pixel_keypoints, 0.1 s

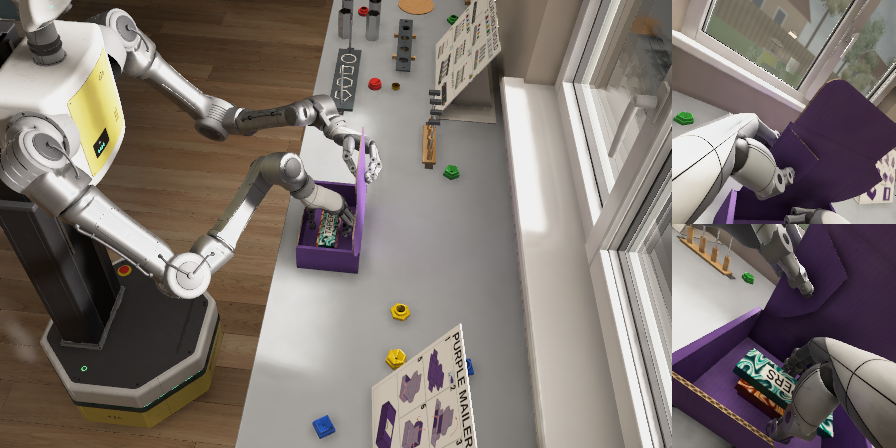R -18 2 1661, -2 67 74, 100 7 -4, 68, tips 12 9 134, 25 93 135, 7 94 136, -12 93 132. L 64 -122 1615, 2 94 -35, -100 3 3, 3, tips 18 -44 131, 25 -63 134, 6 -65 134, -11 -69 130. Base. Camera 2056, 2 -67 -74

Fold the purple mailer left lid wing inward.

R489428473473478474505480474t500499500i500500500m500499499r500500500 L523365500520428500527427500t496485494i498514495m500506497r500500500 B500500500
